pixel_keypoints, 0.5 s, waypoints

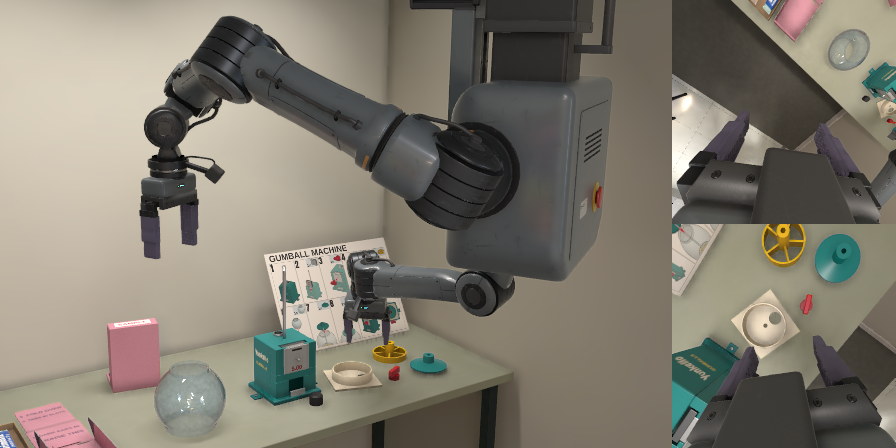R 78 275 2020, 6 85 52, 98 4 -18, 79. L -289 36 1455, -1 97 23, 45 -20 87, 94. Base. Camera 864, 1 -97 -23

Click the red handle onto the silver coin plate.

R546642529537690536571703520 L333429500 B500500500
